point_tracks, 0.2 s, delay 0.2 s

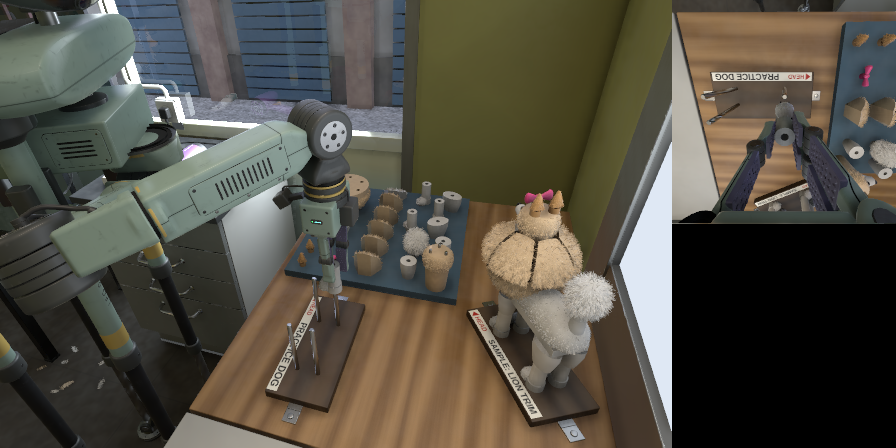R -7 72 715, 7 82 57, 32 -56 77, 21. Base. Camera 631, -7 -82 -57
0: (325.5, 205.9, 0.646)
1: (327.0, 273.6, 0.699)
2: (334.9, 258.1, 0.731)
base: (0.000, 0.000, 0.000)

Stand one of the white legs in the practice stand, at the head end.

0: (328.5, 241.6, 0.686)
1: (330.0, 302.5, 0.740)
2: (336.9, 287.7, 0.769)
